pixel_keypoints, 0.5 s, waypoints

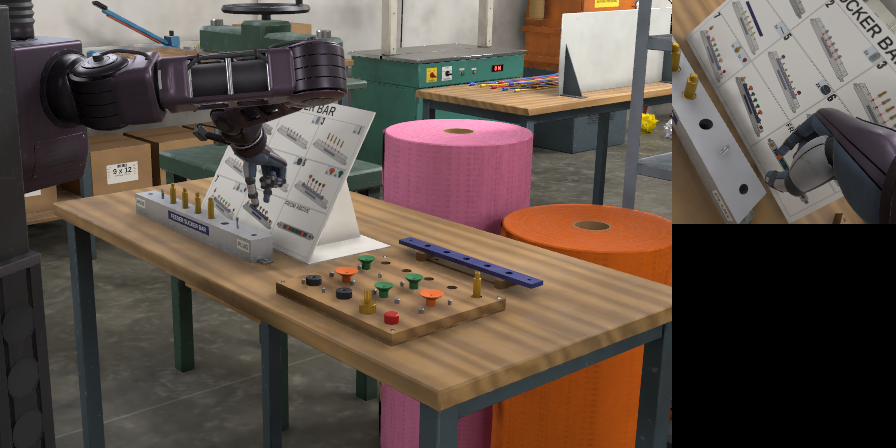R -138 -47 1800, -1 96 27, 50 -23 83, 12, tips 13 22 105, 12 57 106, 6 36 62, -9 34 55, -19 34 49. Base. Camera 550, 0 -96 -27

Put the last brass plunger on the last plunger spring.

R494393417488500416499493420t500500500i500500500m500500500r500500500l501499502 B500500500
